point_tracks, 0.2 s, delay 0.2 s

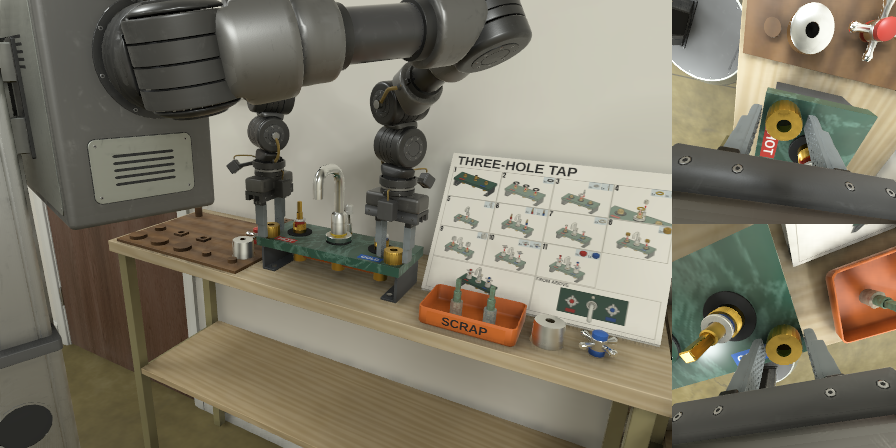R 112 56 932, -1 95 32, 81 20 -55, 46. L -144 8 1069, -1 95 31, 50 -27 83, 51. Base. Camera 434, 1 -95 -31
0: (396.3, 192.0, 0.894)
1: (378.4, 248.2, 0.950)
2: (408.1, 256.0, 0.913)
10: (268.6, 173.6, 1.031)
11: (279.8, 222.3, 1.098)
12: (260.4, 231.0, 1.040)
base: (0.000, 0.000, 0.000)

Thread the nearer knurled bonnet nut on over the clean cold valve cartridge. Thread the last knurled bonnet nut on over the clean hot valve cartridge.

0: (396.3, 192.1, 0.894)
1: (388.5, 250.9, 0.937)
2: (397.5, 253.2, 0.926)
10: (268.7, 173.6, 1.031)
11: (276.9, 223.7, 1.089)
12: (263.7, 229.6, 1.049)
